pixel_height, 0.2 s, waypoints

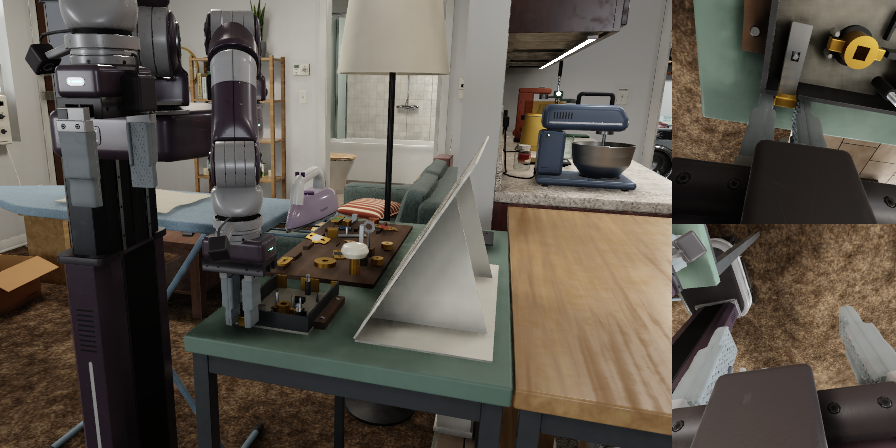R -233 104 564, 1 100 1, -20 1 -98, 94. L -134 327 726, 1 100 0, 96 -1 -29, 19. Base. Camera 352, 0 25 97, 100 -1 0

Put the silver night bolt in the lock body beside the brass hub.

R117184248 L241315024500500500515 B500500500
